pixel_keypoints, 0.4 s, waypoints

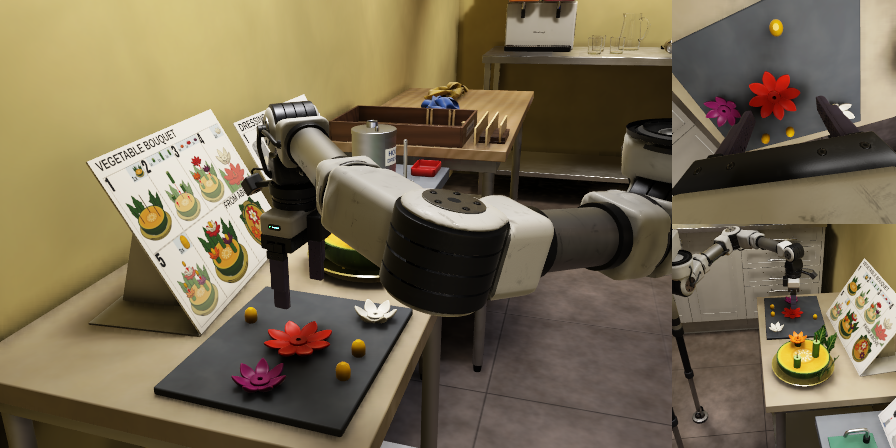R -50 85 922, 3 93 36, 45 -33 83, 86. Base. Camera 494, -2 -94 -34

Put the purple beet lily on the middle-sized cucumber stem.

R415554388398716388443654399 B500500500
